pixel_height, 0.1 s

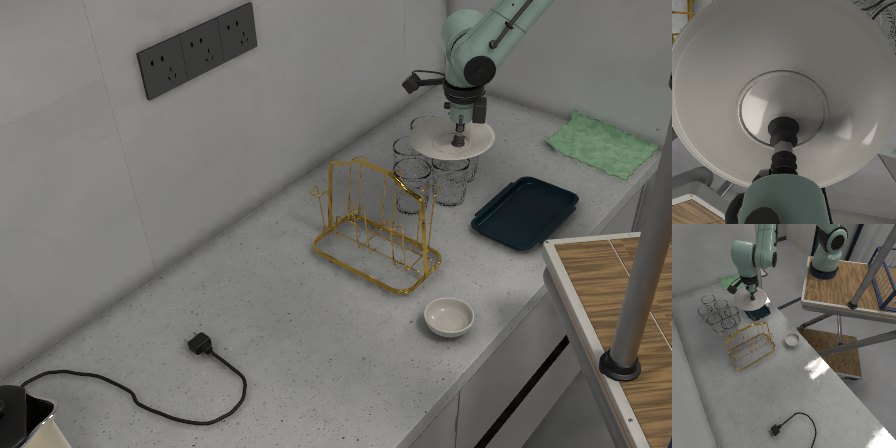R 181 720 1124, -2 100 0, 16 0 99, 0. Camera 955, -3 62 78, 100 5 0

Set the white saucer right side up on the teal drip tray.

R479150209500500500500
